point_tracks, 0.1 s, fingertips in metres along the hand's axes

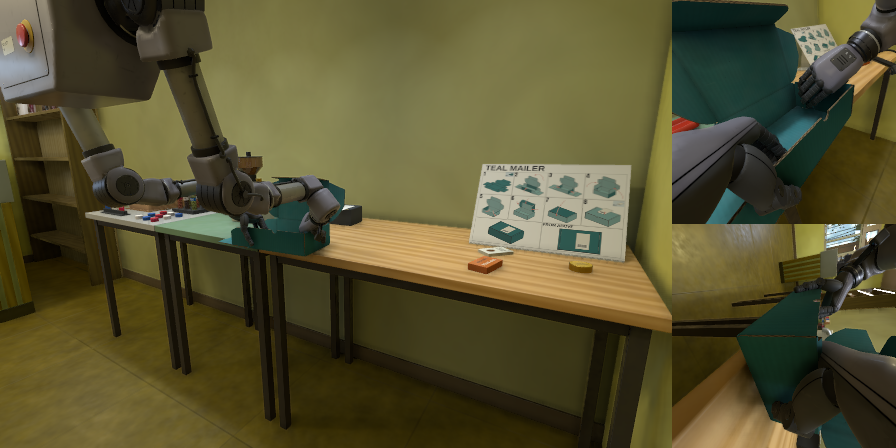R -54 54 1170, 38 53 76, -86 -9 50, 13, tips 16 36 122, 22 66 126, 5 64 124, -12 62 122, -31 61 109. L -271 57 1194, 27 96 -10, -84 19 -50, 23, tips 17 -25 126, 22 -63 125, 5 -63 125, -13 -77 124, -31 -59 109. Base. Camera 1110, -2 -98 -21
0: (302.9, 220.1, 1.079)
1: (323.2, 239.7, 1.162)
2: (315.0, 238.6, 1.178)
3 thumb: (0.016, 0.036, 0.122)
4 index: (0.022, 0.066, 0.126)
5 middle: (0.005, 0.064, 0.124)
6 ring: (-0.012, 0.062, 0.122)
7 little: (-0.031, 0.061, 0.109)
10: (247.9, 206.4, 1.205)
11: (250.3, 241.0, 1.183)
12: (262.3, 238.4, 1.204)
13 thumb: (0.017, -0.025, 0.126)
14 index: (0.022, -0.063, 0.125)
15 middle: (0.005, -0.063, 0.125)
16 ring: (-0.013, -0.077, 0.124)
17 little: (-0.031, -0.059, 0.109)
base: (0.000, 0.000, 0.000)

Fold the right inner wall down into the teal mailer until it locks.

0: (306.1, 215.7, 1.080)
1: (322.1, 238.7, 1.161)
2: (316.8, 237.9, 1.171)
3 thumb: (0.018, 0.055, 0.114)
4 index: (0.021, 0.050, 0.121)
5 middle: (0.005, 0.057, 0.122)
6 ring: (-0.012, 0.056, 0.120)
7 little: (-0.030, 0.061, 0.109)
10: (247.1, 210.9, 1.207)
11: (249.9, 245.0, 1.182)
12: (257.9, 243.7, 1.197)
13 thumb: (0.015, -0.032, 0.124)
14 index: (0.022, -0.062, 0.125)
15 middle: (0.005, -0.064, 0.125)
16 ring: (-0.012, -0.057, 0.121)
